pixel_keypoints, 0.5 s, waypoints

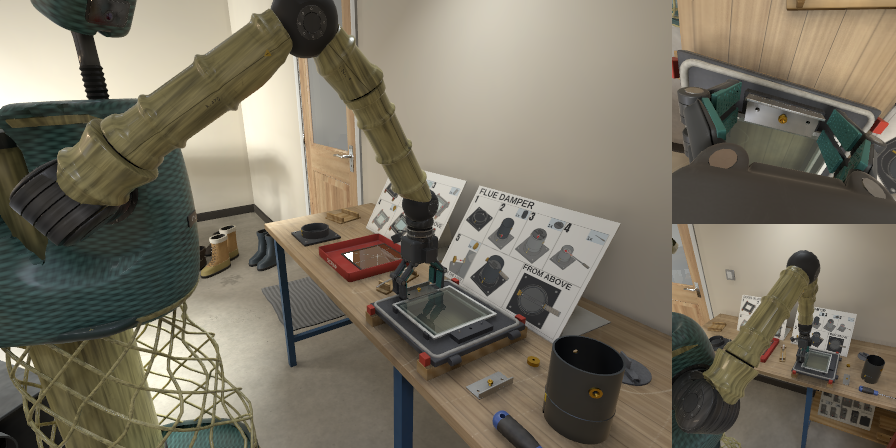R 217 169 996, 5 94 33, 90 -19 39, 104. Base. Camera 568, -6 -94 -33

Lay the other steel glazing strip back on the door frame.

R601499438574569461623563421 B500500500
